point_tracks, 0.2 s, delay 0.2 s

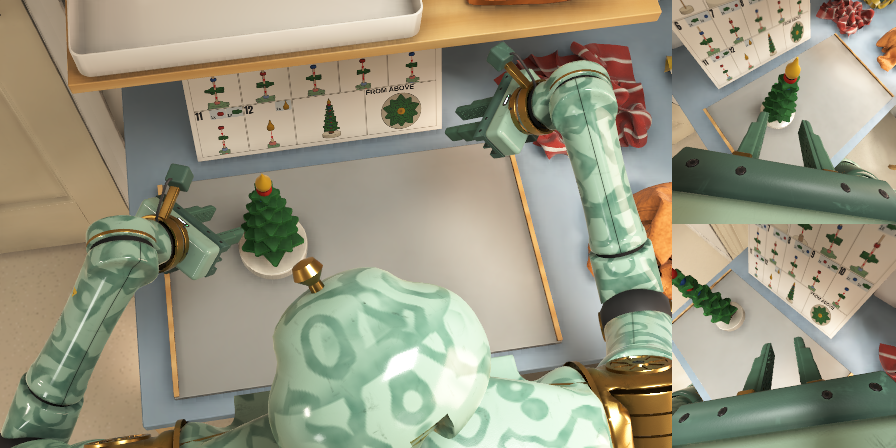R 175 -141 1237, -58 4 81, 45 -82 36, 27. L -153 1 1173, 41 -15 90, 77 58 -25, 40. Base. Camera 1333, 0 -40 -92
0: (524.7, 109.3, 1.139)
1: (453.2, 135.1, 1.228)
2: (466.4, 109.1, 1.245)
10: (167.0, 239.1, 1.065)
11: (236.2, 237.2, 1.165)
12: (202.8, 210.9, 1.180)
base: (0.000, 0.000, 0.000)

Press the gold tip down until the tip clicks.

done
